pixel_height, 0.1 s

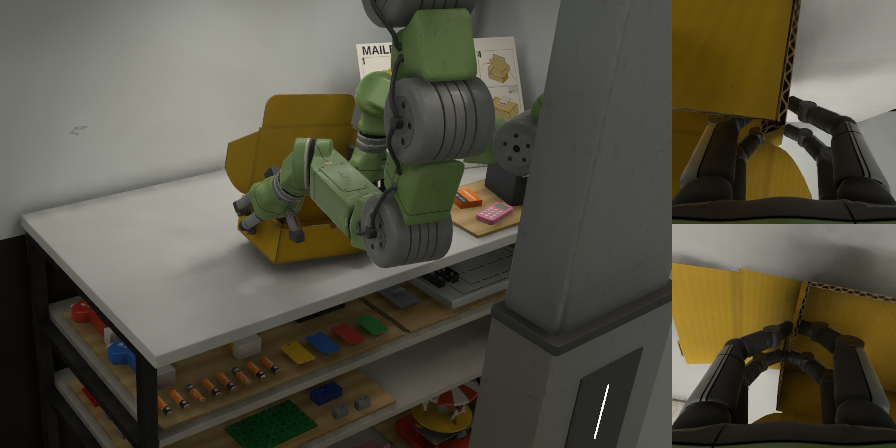R 112 788 1583, -2 100 1, -71 -1 -70, 0, tips 18 4 141, 18 18 145, -18 6 140, -18 -8 141. L -92 754 1478, -40 72 57, -83 -1 -56, 5, tips 19 9 144, 18 -12 144, -18 -14 146, -18 6 143. Base. Camera 826, 3 45 89, 100 -8 0

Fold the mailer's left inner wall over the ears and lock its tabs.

R362218036500500499500t499513491i500481493m500489494r500513494 L252216077507500504495t500495498i500506498m500515493r500495498 B500500500
